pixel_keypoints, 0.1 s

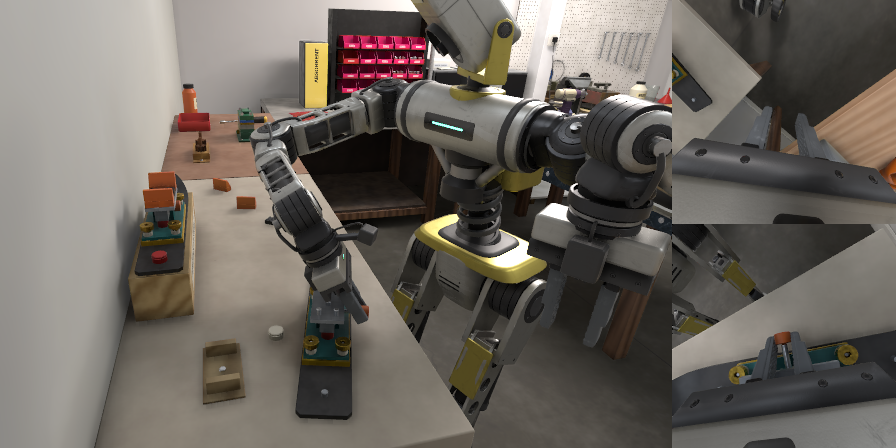R 40 148 778, 47 80 37, -2 43 -90, 20. L 255 108 494, -3 90 43, 75 30 -59, 34. Base. Camera 514, 3 -91 -42

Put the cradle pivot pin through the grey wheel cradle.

R489546500522613508523642492 L762499500 B500500500
